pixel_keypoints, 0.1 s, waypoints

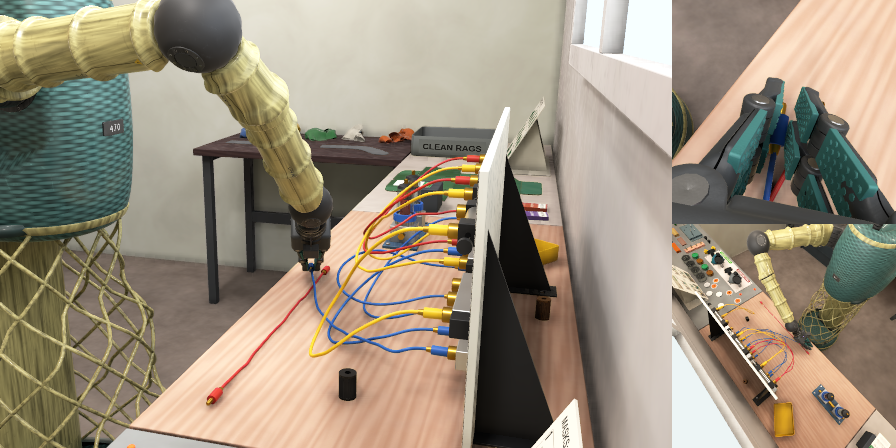R -55 75 1520, -3 48 88, 100 -1 3, 13. Camera 527, 0 -96 -27

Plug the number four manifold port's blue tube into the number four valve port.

R470475447473517451482517449
